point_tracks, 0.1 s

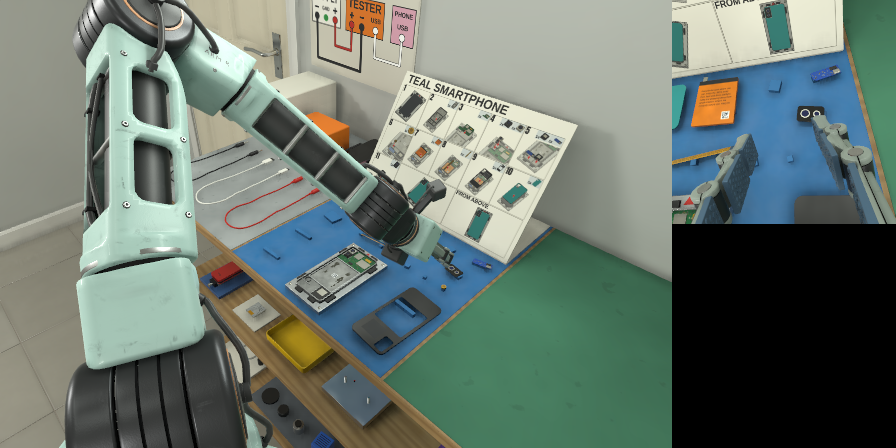R 175 51 879, 43 26 87, 78 38 -50, 56. Base. Camera 647, 0 -80 -60
0: (409.8, 235.1, 0.775)
1: (410.7, 242.3, 0.898)
2: (446.6, 258.8, 0.859)
base: (0.000, 0.000, 0.000)

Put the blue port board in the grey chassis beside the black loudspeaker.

0: (440.0, 230.6, 0.786)
1: (434.0, 240.0, 0.909)
2: (470.9, 255.5, 0.873)
